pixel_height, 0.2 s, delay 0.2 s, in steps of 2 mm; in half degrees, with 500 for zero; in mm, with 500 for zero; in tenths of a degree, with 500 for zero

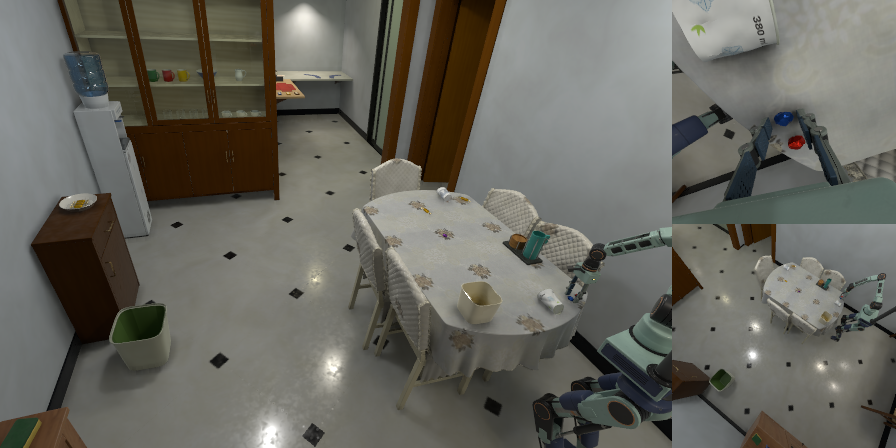R 1286 1232 1317, -1 100 0, -16 0 99, 46. Base. Camera 2031, 3 55 83, 100 -6 0

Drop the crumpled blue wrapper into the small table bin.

R571296395500500500500
